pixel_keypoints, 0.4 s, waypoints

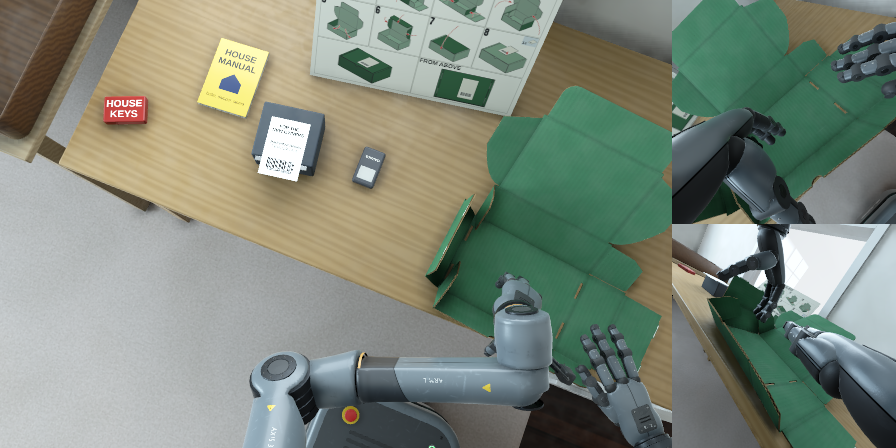R 457 277 1038, -25 -26 93, -20 -93 -32, 27, tips 58 103 74, 33 143 96, 6 150 106, -22 144 97. L 292 169 995, -16 44 88, -52 72 -45, 96, tips 17 13 122, 29 -106 123, 6 -107 125, -18 -107 121. Base. Camera 1888, 0 -16 -99

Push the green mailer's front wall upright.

R798783500750744501749708499t501500500i500499501m500503496r500500500 L697610507654686506678606506t500500500i500500500m500500499r500500500 B500500500
